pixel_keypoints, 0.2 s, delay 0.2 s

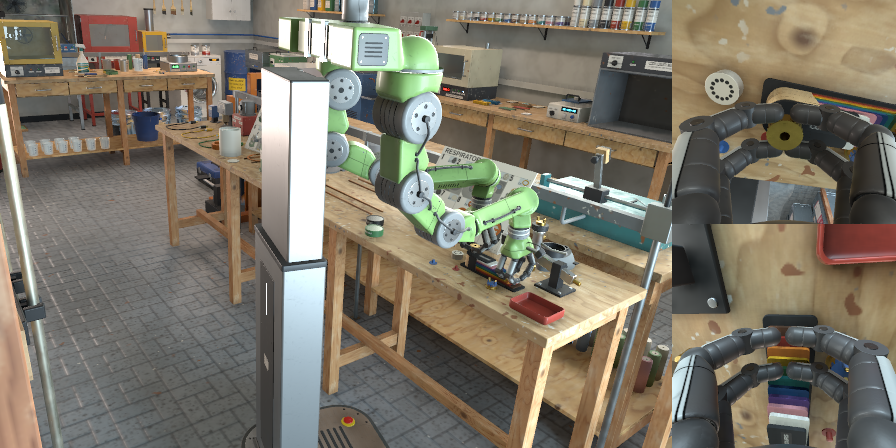R 527 165 1649, 7 89 44, -82 30 -49, 3, tips 18 -10 130, 18 9 130, -18 9 130, -18 -9 130. L 434 85 1755, -4 93 36, 71 28 -64, 4, tips 18 12 129, 18 -8 129, -18 -8 128, -18 8 129. Base. Camera 1574, 5 -93 -37

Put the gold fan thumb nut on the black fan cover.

R678531501678583499674585502t500500500i500500500m500500500r500500500 L641487501638541502634539499t500498500i500502500m500501500r500499500 B500500500
